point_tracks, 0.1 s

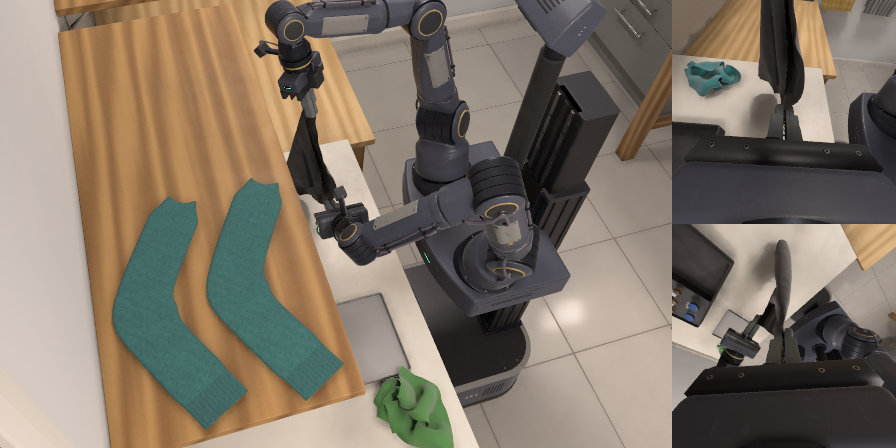R -54 -249 1514, 19 65 74, 42 -73 54, 2. L -13 -43 1602, -27 -38 89, 95 -23 20, 2. Base. Camera 1466, 3 -57 -82
0: (297.4, 64.5, 1.425)
1: (308.0, 112.6, 1.508)
2: (312.3, 106.2, 1.520)
10: (344.0, 224.0, 1.496)
11: (333.8, 203.4, 1.604)
12: (324.8, 205.5, 1.600)
base: (0.000, 0.000, 0.000)

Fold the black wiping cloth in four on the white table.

0: (296.2, 63.6, 1.442)
1: (308.9, 112.6, 1.519)
2: (313.9, 107.2, 1.529)
10: (347.9, 222.0, 1.473)
11: (337.7, 206.8, 1.586)
12: (329.3, 208.8, 1.582)
